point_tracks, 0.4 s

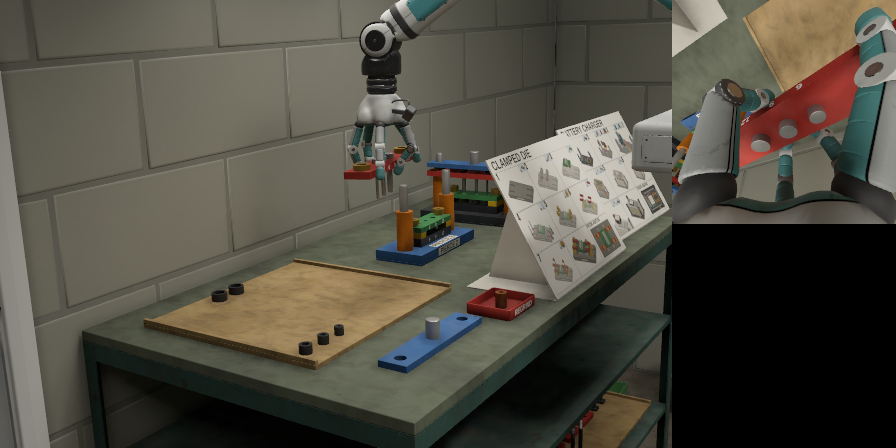R 94 -113 1703, 3 97 24, -90 -8 42, 49, tips 0 -31 145, 99 -35 138, 18 29 146, -17 28 147, -99 -36 138. Base. Camera 544, -4 -97 -23
0: (381.0, 106.8, 1.674)
1: (398.0, 167.7, 1.689)
2: (366.1, 166.0, 1.718)
3: (0.000, -0.031, 0.145)
4: (0.099, -0.035, 0.138)
5: (0.018, 0.029, 0.146)
6: (-0.017, 0.028, 0.147)
7: (-0.099, -0.036, 0.138)
base: (0.000, 0.000, 0.000)

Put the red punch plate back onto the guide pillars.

0: (391.9, 100.6, 1.735)
1: (404.6, 159.3, 1.753)
2: (381.0, 157.9, 1.777)
3: (0.000, -0.016, 0.139)
4: (0.096, -0.031, 0.141)
5: (0.013, 0.013, 0.139)
6: (-0.011, 0.011, 0.140)
7: (-0.096, -0.031, 0.140)
